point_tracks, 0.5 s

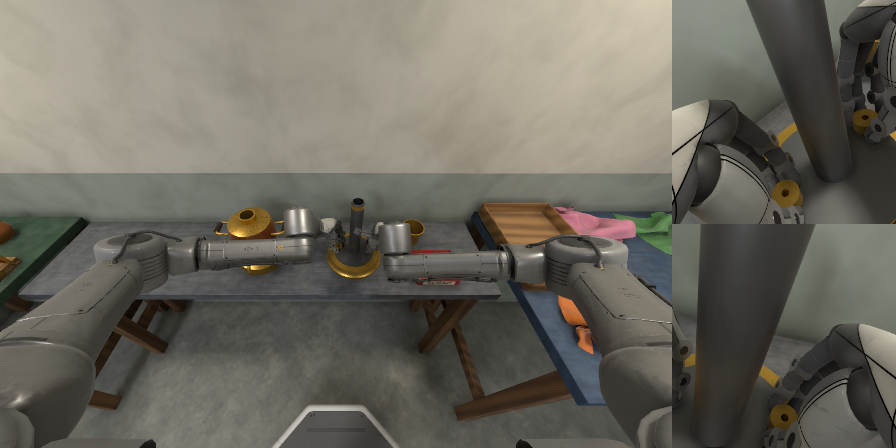R 115 78 800, -25 61 75, 34 -67 66, 15, tips 16 36 134, 25 66 135, 7 70 136, -11 60 131. L 7 77 800, 24 74 63, -35 67 -65, 16, tips 16 -35 133, 26 -68 136, 6 -68 135, -11 -61 131. Base. Head 0 46. Camera 684, 0 -69 -72
0: (382.8, 224.5, 0.709)
1: (367.3, 249.7, 0.788)
2: (369.9, 242.0, 0.811)
3: (0.016, 0.036, 0.134)
4: (0.025, 0.066, 0.135)
5: (0.007, 0.070, 0.136)
6: (-0.011, 0.060, 0.131)
10: (327.9, 219.4, 0.724)
11: (335.1, 249.7, 0.788)
12: (338.8, 241.9, 0.812)
13: (0.016, -0.035, 0.133)
14: (0.026, -0.068, 0.136)
15: (0.006, -0.068, 0.135)
16: (-0.011, -0.061, 0.131)
base: (0.000, 0.000, 0.000)
head: (0.000, 0.800)

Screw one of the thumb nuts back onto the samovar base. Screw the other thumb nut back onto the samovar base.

0: (380.1, 227.8, 0.699)
1: (366.5, 247.3, 0.795)
2: (370.8, 244.1, 0.804)
3: (0.016, 0.049, 0.130)
4: (0.023, 0.056, 0.132)
5: (0.006, 0.059, 0.133)
10: (330.1, 215.5, 0.735)
11: (334.1, 246.6, 0.796)
12: (338.9, 243.4, 0.806)
13: (0.016, -0.048, 0.129)
14: (0.024, -0.056, 0.132)
15: (0.006, -0.063, 0.133)
16: (-0.011, -0.062, 0.131)
base: (0.000, 0.000, -0.001)
